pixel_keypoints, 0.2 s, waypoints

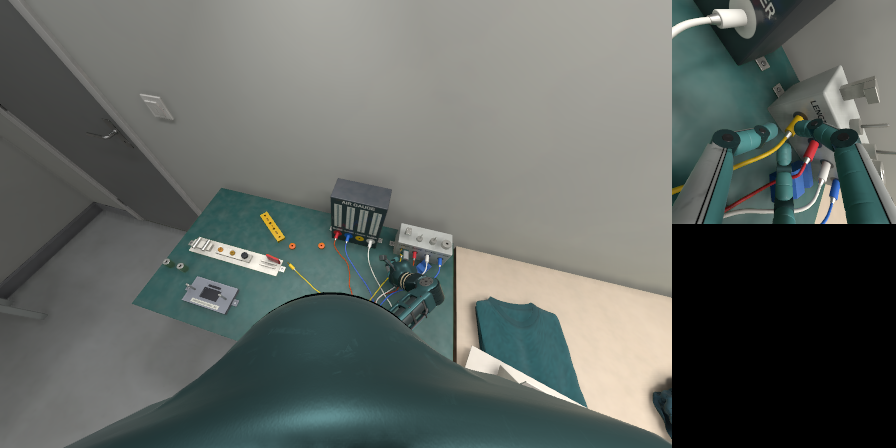R 253 135 868, 23 -32 92, 91 -26 -31, 22, tips 0 -18 153, 20 11 153, -15 9 153. Base. Camera 1651, 0 -55 -83

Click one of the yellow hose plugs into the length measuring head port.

R565575499560551497568549502t500505500i498499499m505497500 B500500500
